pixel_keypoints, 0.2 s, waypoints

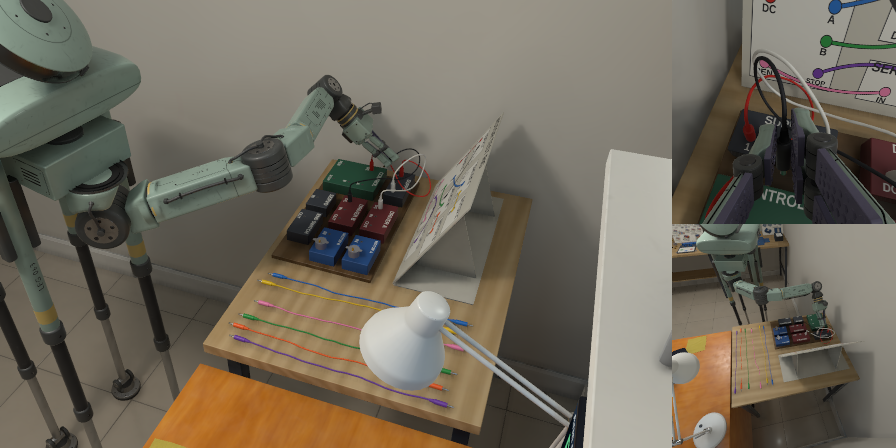R 144 -183 1748, 70 63 33, -15 58 -80, 11. Base. Camera 1059, 0 -79 -61

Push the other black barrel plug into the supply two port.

R530365506561407503561413508 B500500500
